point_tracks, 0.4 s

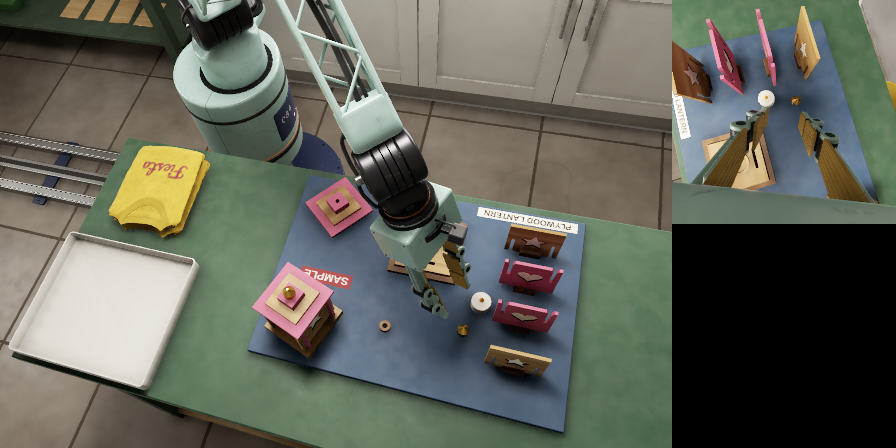R 205 123 1045, 38 62 69, -62 72 -30, 59. Camera 1103, -13 -47 -87
0: (429.7, 252.4, 0.963)
1: (459.4, 274.5, 1.057)
2: (434.9, 307.1, 1.034)

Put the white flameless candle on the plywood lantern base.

0: (460.7, 254.7, 0.963)
1: (485.9, 270.3, 1.063)
2: (470.6, 307.1, 1.035)
